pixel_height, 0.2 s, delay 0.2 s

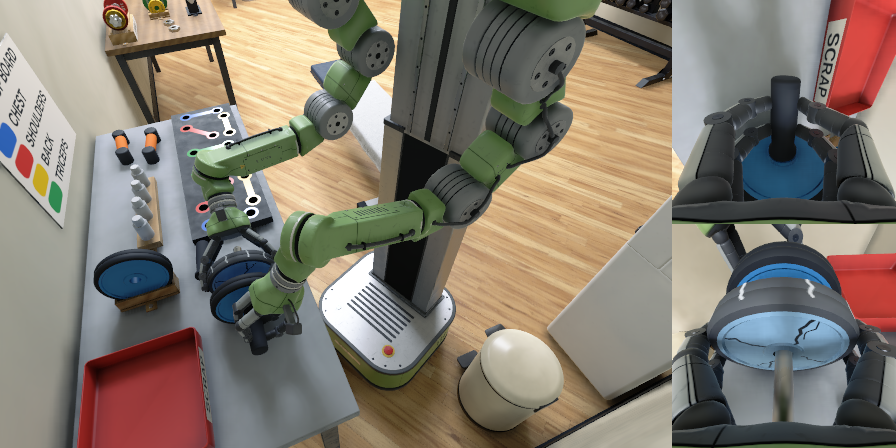R -221 654 426, 30 50 -81, -94 0 -35, 126, tips 19 -78 143, 18 77 143, -18 78 143, -18 -80 143. L -172 651 305, -47 87 -17, -80 -50 -32, 23, tips 18 20 145, 18 -19 145, -18 -20 145, -18 20 145. Base. Camera 731, -2 75 66, 100 3 0

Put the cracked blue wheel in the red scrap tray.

R236251078502500495498t500531508i500448506m500443506r500561506 L256327081500500500485t501460474i501554454m501555455r501445454 B500500500
